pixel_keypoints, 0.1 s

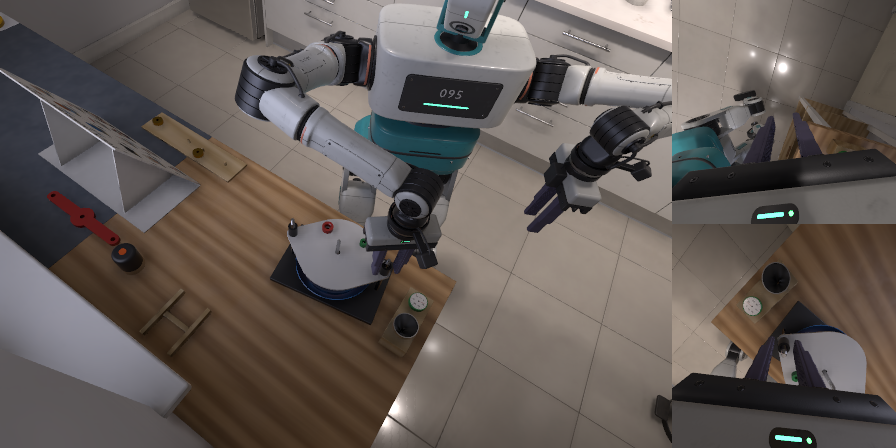R 106 91 799, -8 53 84, -99 5 -13, 36. L 430 -11 822, -9 53 84, -13 83 -54, 34. Base. Camera 1647, 8 -53 -84

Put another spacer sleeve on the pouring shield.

R561520500561561500536564500 L728440500 B500500500
